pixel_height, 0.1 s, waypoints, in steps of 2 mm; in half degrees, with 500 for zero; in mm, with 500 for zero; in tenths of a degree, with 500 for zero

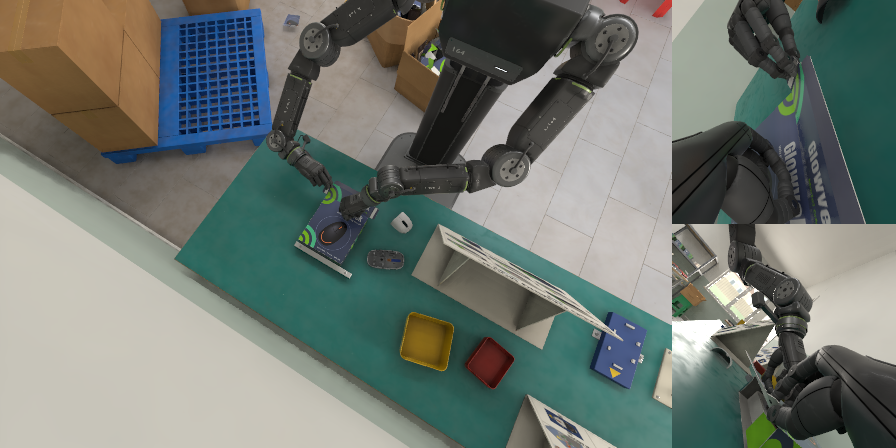R -34 935 422, 47 71 -53, 56 -70 -44, 0, tips 14 34 104, 19 48 105, 4 42 102, -9 37 47, -18 35 42. L 38 953 325, -3 94 -34, 100 1 -8, 0, tips 14 -33 89, 17 -41 90, 6 -37 53, -8 -36 47, -19 -35 43. Base. Camera 1776, -1 95 30, 100 1 0

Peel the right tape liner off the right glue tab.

R325184421500501500500t497515493i499490496m500497498r500500500l501499501 L349217409500499500501t501496499i500503499m500499499r500501500l500500499 B500500500
